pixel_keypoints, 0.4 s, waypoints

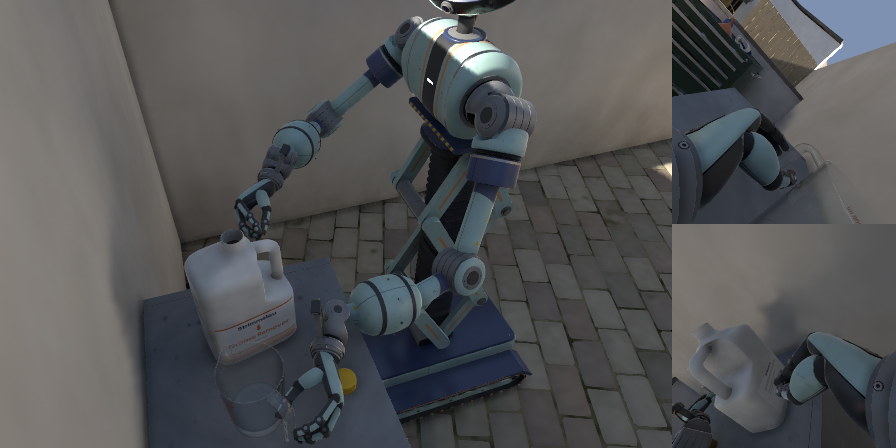R -176 14 1143, 30 85 -43, -95 21 -24, 0, tips 14 39 123, 21 48 125, 4 49 125, -12 51 122. L -75 334 847, -72 54 -43, -69 -47 55, 30, tips 15 -24 124, 20 -69 125, 5 -69 125, -13 -70 122. Camera 902, -1 -75 -67

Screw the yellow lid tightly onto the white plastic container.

R411444500t501504499i501501500m500500499r500501500 L525692512468747523484773523t500500500i500500500m500500500r500500500
